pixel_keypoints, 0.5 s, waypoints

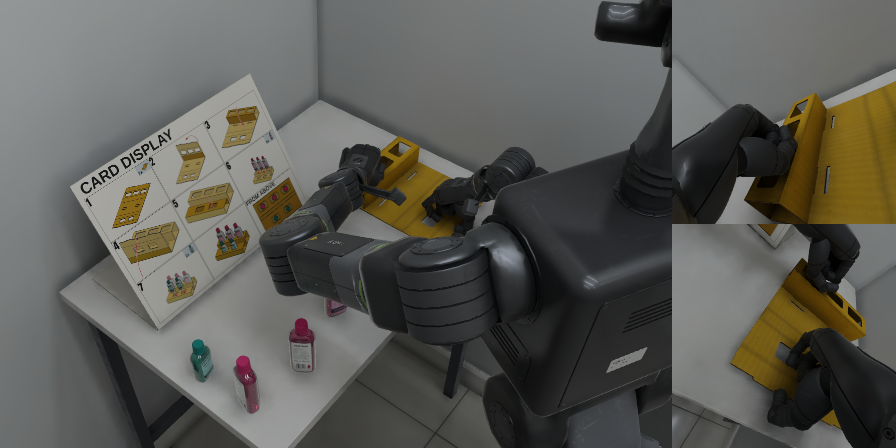R 228 6 1499, 2 71 70, -78 -43 45, 21, tips 16 23 107, 17 72 109, 6 45 64, -10 42 58, -21 41 52. L 77 -101 1550, 15 27 95, -22 95 -24, 0, tips 34 -67 99, 21 -42 63, 6 -41 64, -10 -37 58, -22 -37 55. Base. Camera 1074, 0 -70 -71

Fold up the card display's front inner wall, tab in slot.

R603420503615495493605491491t502516494i504480490m500500499r500501499l500500500 L530410508533445508535432508t499516512i500500500m500500500r500501501l500500499 B500500500
